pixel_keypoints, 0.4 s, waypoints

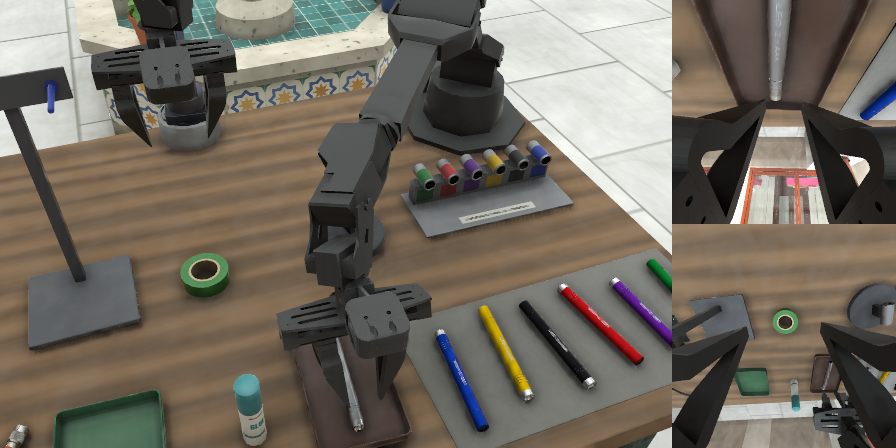R -187 -107 744, 0 75 66, 96 -18 22, 66. L 29 176 650, 12 95 30, 96 -19 19, 33. Camera 1416, 0 -74 -67

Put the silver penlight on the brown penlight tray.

R325221500306372500379356500 L524493478561652478512668478
